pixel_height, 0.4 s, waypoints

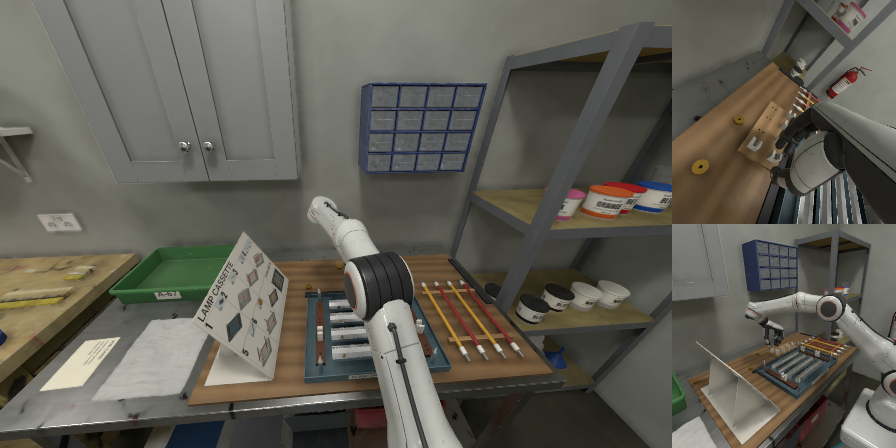R 83 570 715, -1 100 -1, 100 1 7, 33, tips 21 39 176, 33 94 178, 9 93 177, -14 57 94, -31 56 85. Base. Head -5 28. Camera 680, 0 46 89, 100 0 0

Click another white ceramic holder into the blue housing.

R361263084502500500499t500500500i500500500m500500500r500500500l501499499 B500500500
